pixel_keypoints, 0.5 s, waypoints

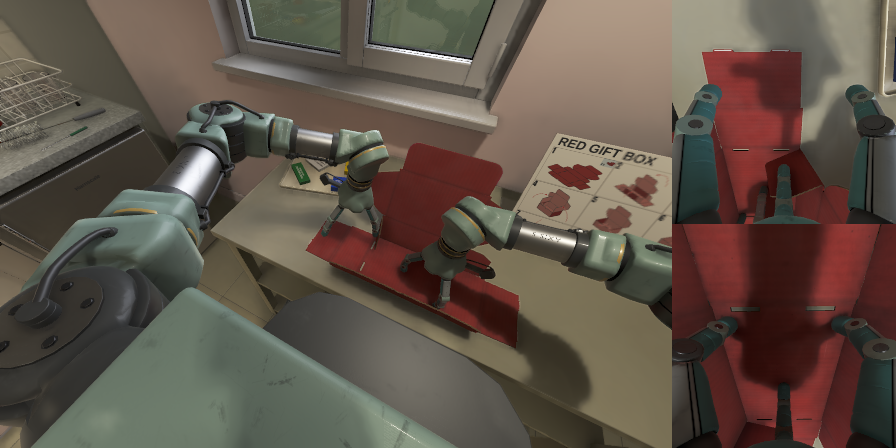R 242 143 624, -1 62 79, -85 41 -33, 116, tips 0 -65 147, 58 33 146, -57 33 147. L 39 -10 683, -9 57 82, -4 -82 57, 142, tips 0 82 147, 71 -41 147, -69 -40 148. Base. Head 27 52. Camera 596, 0 -62 -79

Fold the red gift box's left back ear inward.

R606550517607567512573603518t500501500i494498501m495501499 L528456504517465503522534503t500500500i500500500m497498499 B500500500
